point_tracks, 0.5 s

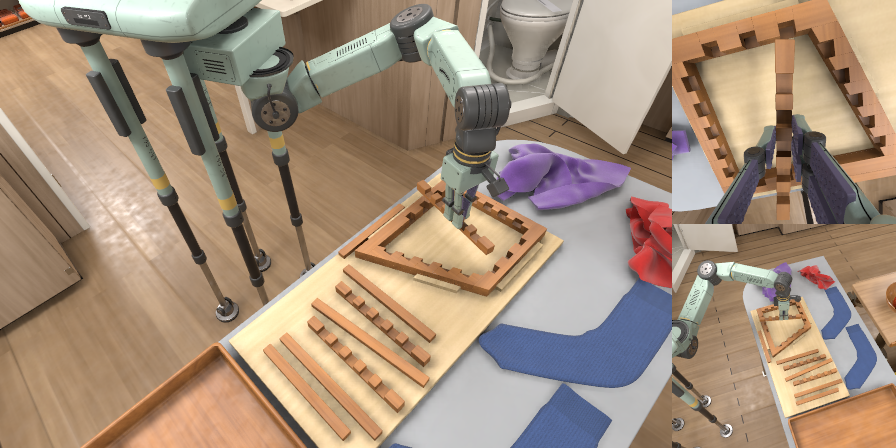R 248 -22 865, 7 67 74, -87 41 -28, 17. Camera 735, -9 -67 -74
0: (467.8, 166.4, 0.775)
1: (465.7, 208.3, 0.870)
2: (451.2, 215.8, 0.859)

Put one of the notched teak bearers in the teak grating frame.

0: (498.0, 162.1, 0.805)
1: (489.0, 203.9, 0.898)
2: (483.3, 209.2, 0.890)
